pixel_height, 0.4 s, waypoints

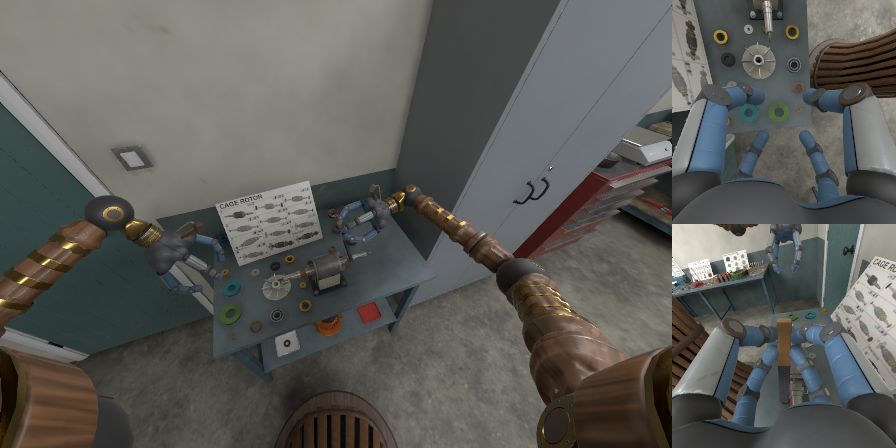R 26 595 539, -89 23 -40, -5 81 59, 24, tips 0 -23 176, 21 3 175, 3 21 175, -21 -2 175. L -398 610 375, 42 91 1, 80 -37 -47, 79, tips 0 49 179, 50 0 179, 0 -50 179, -49 0 179. Base. Head 0 46. Camera 894, 0 72 69, 100 0 0

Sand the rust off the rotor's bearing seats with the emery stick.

R343234260502499501485t503509495i485485492m485486492r511514493 L208271284500500500501t500500500i500500500m500500500r500500500 B500500500 E499501
